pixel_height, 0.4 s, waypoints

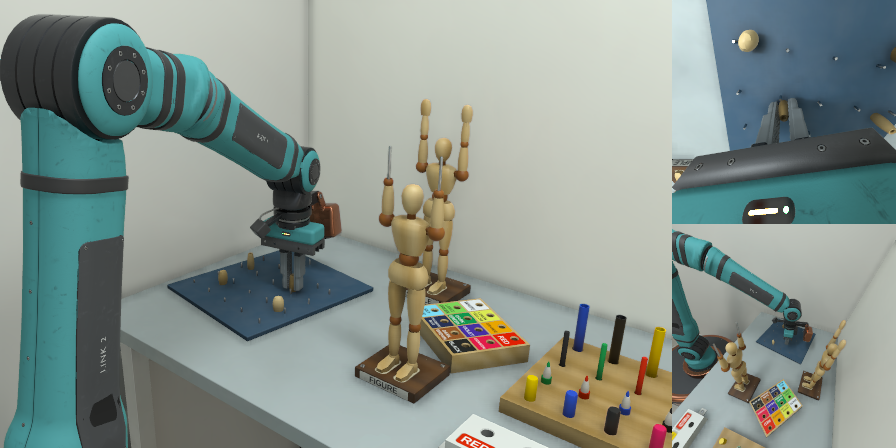R -73 548 1168, 0 100 0, -90 0 44, 14. Camera 577, 1 34 94, 100 -2 0

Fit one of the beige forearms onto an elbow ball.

R335231153500512500486
